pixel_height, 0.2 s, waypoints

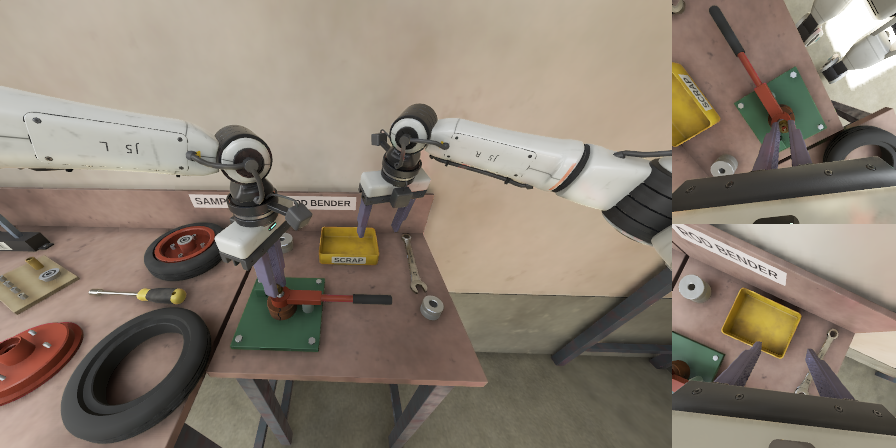R 106 342 440, -7 97 25, 97 0 25, 82. L -118 358 279, 0 100 0, -39 0 -92, 16. Base. Camera 453, 0 60 80, 100 0 0

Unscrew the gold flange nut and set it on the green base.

R377227111 L270289096500532500484 B500500500
